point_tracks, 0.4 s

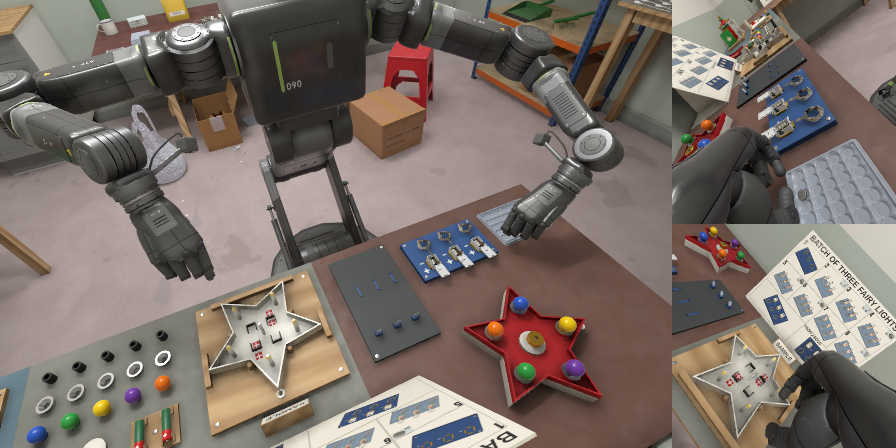R -233 75 592, 8 67 74, 67 52 -54, 17, tips 15 24 124, 15 69 125, 7 43 74, -10 40 66, -21 39 60. L 410 18 776, 1 67 74, 87 -37 32, 4, tips 17 -33 106, 18 -61 108, 6 -43 74, -10 -40 66, -22 -39 59. Base. Camera 1420, -8 -67 -74
0: (171.3, 219.3, 0.503)
1: (196.6, 259.9, 0.602)
2: (206.1, 272.2, 0.582)
3: (0.015, 0.024, 0.124)
4: (0.015, 0.069, 0.125)
5: (0.007, 0.043, 0.074)
6: (-0.010, 0.040, 0.066)
7: (-0.021, 0.039, 0.060)
10: (537.1, 192.0, 0.687)
11: (518.3, 229.0, 0.780)
12: (510.9, 232.9, 0.772)
13: (0.017, -0.033, 0.106)
14: (0.018, -0.061, 0.108)
15: (0.006, -0.043, 0.074)
16: (-0.010, -0.040, 0.066)
17: (-0.022, -0.039, 0.059)
base: (0.000, 0.000, 0.000)

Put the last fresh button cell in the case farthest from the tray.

0: (171.4, 219.5, 0.503)
1: (196.7, 260.0, 0.602)
2: (206.2, 272.3, 0.582)
3: (0.015, 0.025, 0.124)
10: (538.7, 194.3, 0.699)
11: (521.5, 231.6, 0.789)
12: (513.1, 234.8, 0.783)
13: (0.017, -0.033, 0.107)
16: (-0.010, -0.040, 0.065)
